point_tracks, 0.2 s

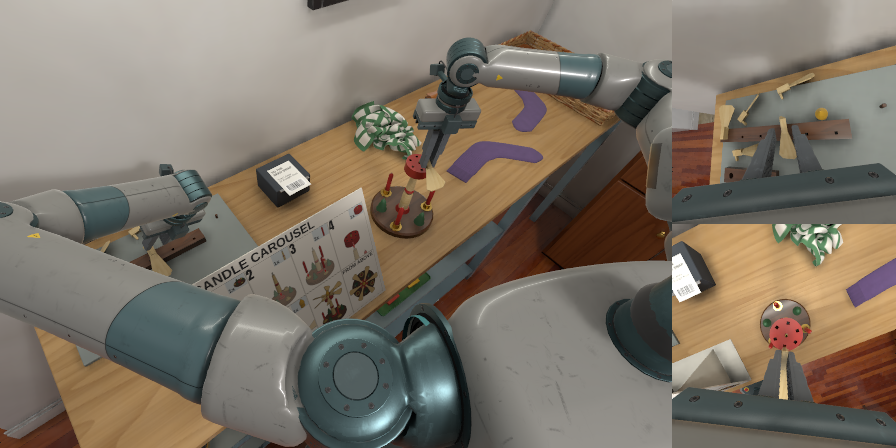R 225 -153 925, -9 59 80, 99 -6 15, 11. L -435 42 912, -58 40 71, 65 -30 70, 30. Base. Camera 885, 9 -59 -80
0: (442.4, 120.8, 0.829)
1: (421.0, 160.6, 0.923)
2: (432.9, 160.1, 0.928)
10: (168.0, 220.3, 0.826)
11: (164.9, 237.1, 0.929)
12: (144.3, 243.9, 0.894)
base: (0.000, 0.000, 0.000)

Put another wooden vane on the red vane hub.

0: (441.3, 120.1, 0.830)
1: (422.1, 159.9, 0.925)
2: (429.8, 159.6, 0.928)
10: (168.0, 220.3, 0.826)
11: (164.9, 237.1, 0.929)
12: (144.4, 243.9, 0.894)
